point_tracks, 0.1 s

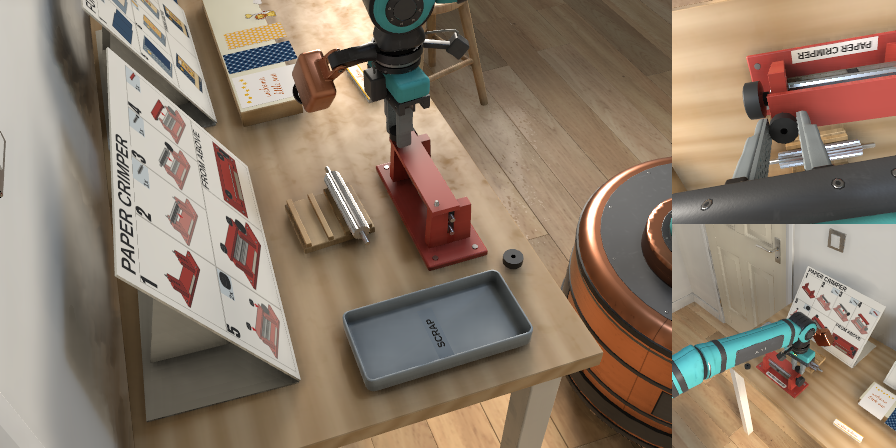R 93 -137 1044, 8 69 72, 35 65 -67, 27. Camera 765, -7 -69 -72
0: (396.2, 61.2, 0.957)
1: (391.2, 121.8, 1.059)
2: (404.2, 139.6, 1.028)

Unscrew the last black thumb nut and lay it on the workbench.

0: (396.3, 61.0, 0.957)
1: (387.5, 126.5, 1.051)
2: (408.2, 133.9, 1.036)
